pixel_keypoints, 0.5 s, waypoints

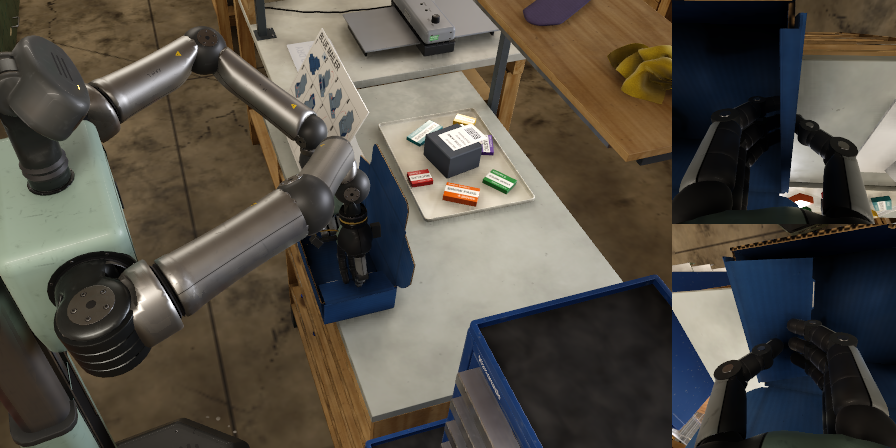R 48 121 1479, 7 85 52, -26 -49 83, 5, tips 0 -10 143, 23 13 146, 0 13 146, -23 14 146. L -8 15 1648, 15 68 72, -21 -69 69, 4, tips 0 14 143, 23 -9 143, 0 -7 144, -23 -6 144. Base. Camera 1225, -1 -70 -72

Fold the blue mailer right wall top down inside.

R518514501524590495519575505t500485504i500504500m500504500r500505501 L488459503494506502496513505t500483493i500506497m500510496r500510496 B500500500
